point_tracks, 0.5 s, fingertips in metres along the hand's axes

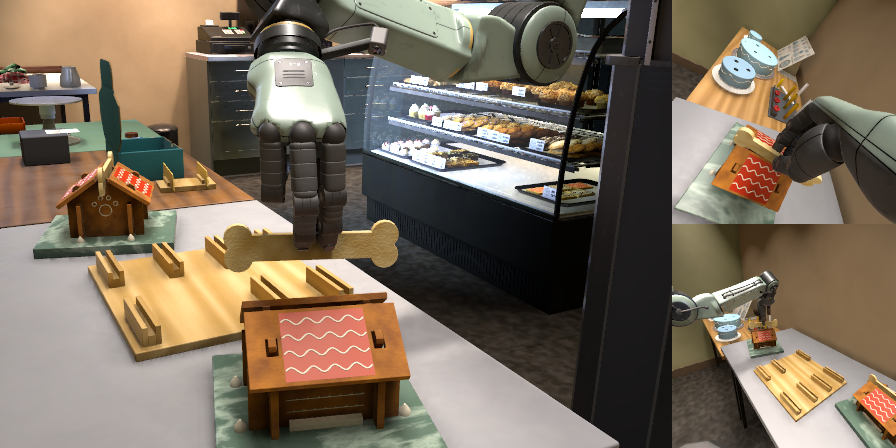R -20 4 642, 0 97 23, 11 23 -97, 2, tips 19 45 149, 31 66 150, 8 66 150, -13 52 67. Camera 371, 1 -96 -29
0: (312.6, 96.8, 0.614)
1: (312.5, 224.9, 0.653)
2: (314.3, 230.6, 0.631)
3 thumb: (0.019, 0.045, 0.149)
4 index: (0.031, 0.066, 0.150)
5 middle: (0.008, 0.066, 0.150)
6 ring: (-0.013, 0.052, 0.067)

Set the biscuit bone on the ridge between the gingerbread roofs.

0: (315.8, 126.3, 0.598)
1: (315.8, 256.8, 0.633)
2: (319.1, 262.7, 0.614)
3 thumb: (0.021, 0.054, 0.146)
4 index: (0.030, 0.060, 0.148)
5 middle: (0.007, 0.062, 0.148)
